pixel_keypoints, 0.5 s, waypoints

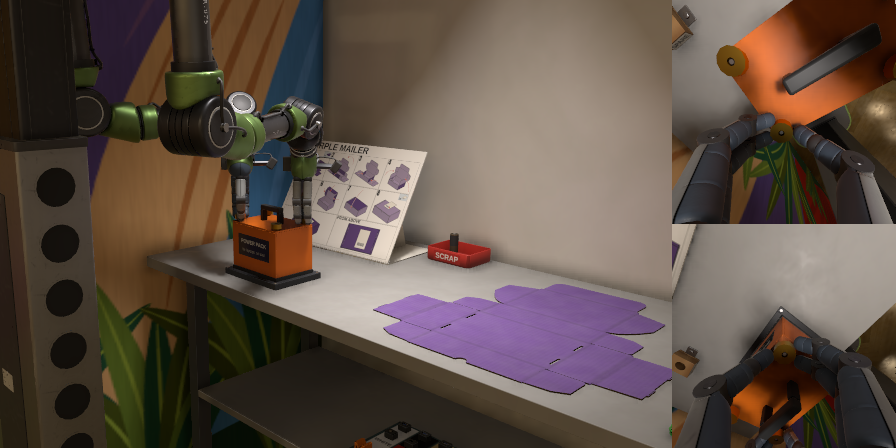R -72 -19 1607, -1 98 21, -5 21 -98, 21, tips 0 -20 144, 12 19 147, -12 18 146. L -218 -25 1637, -1 97 22, 14 22 -96, 20, tips 0 19 144, 12 -18 146, -12 -19 146. Base. Camera 1285, 1 -98 -22

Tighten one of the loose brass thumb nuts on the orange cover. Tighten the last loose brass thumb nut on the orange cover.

R466407500460485494473487508t500500501i500498500m500499500 L405405501412483509399481493t500501501i500502500m500501500
